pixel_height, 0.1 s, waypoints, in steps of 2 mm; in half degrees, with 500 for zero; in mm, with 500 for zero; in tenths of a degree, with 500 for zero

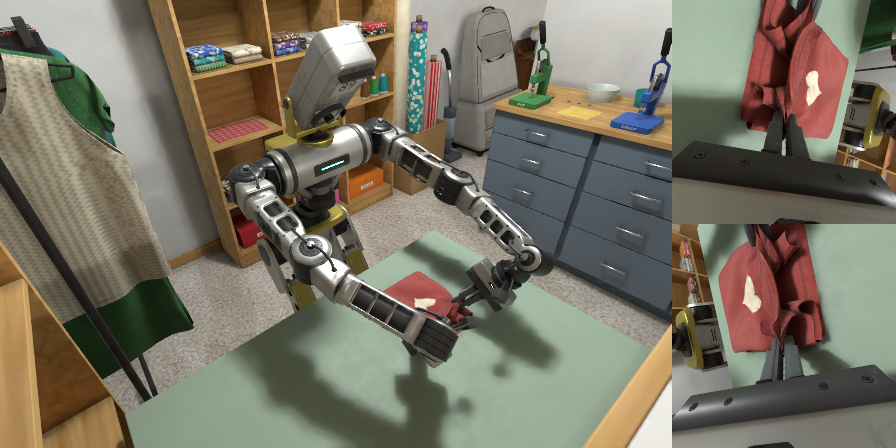R 138 709 558, 0 75 66, 50 57 -65, 4. L 256 708 650, -64 75 17, -50 -57 65, 7. Base. Camera 1523, -4 57 82, 100 7 0

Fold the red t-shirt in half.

R416333407500500500510 L458301408500500500504 B500500500
